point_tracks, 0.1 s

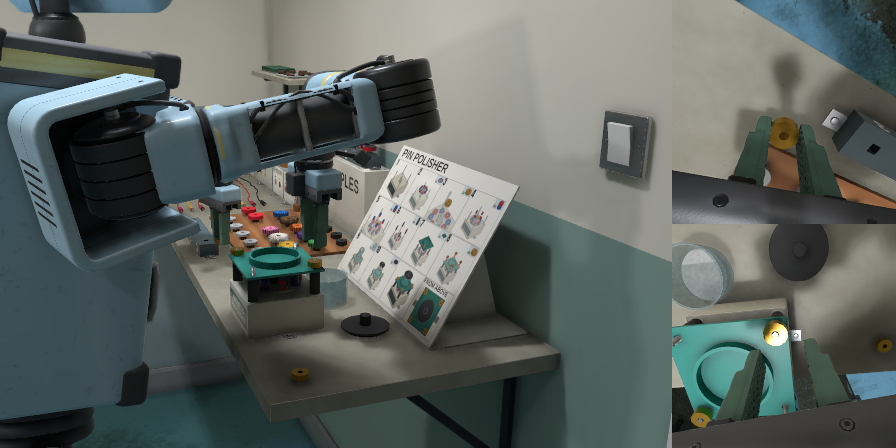R -37 21 1251, -1 96 27, 48 24 -84, 35. L -252 30 1612, 0 96 28, -60 -22 77, 23. Base. Camera 529, 1 -96 -27
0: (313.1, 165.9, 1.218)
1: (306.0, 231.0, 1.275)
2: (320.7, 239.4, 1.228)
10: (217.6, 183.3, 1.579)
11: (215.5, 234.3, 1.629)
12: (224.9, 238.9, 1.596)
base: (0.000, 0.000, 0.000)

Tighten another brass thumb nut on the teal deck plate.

0: (312.8, 164.7, 1.208)
1: (300.8, 231.5, 1.258)
2: (325.2, 237.8, 1.224)
10: (231.0, 166.7, 1.554)
11: (227.7, 219.6, 1.600)
12: (238.7, 222.9, 1.575)
